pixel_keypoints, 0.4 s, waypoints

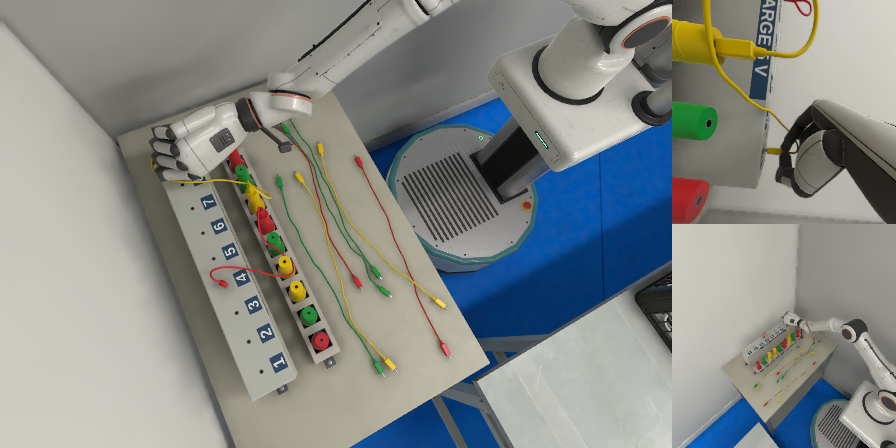R -356 -145 769, -90 -9 42, -32 78 -53, 0, tips 21 55 154, 27 75 155, 9 64 89, -14 61 80, -31 59 72. Base. Camera 891, 7 -31 -95

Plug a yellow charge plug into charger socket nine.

R372397521332391523325403519t506522487i504481488m500500500r500501500l501500500 B500500500
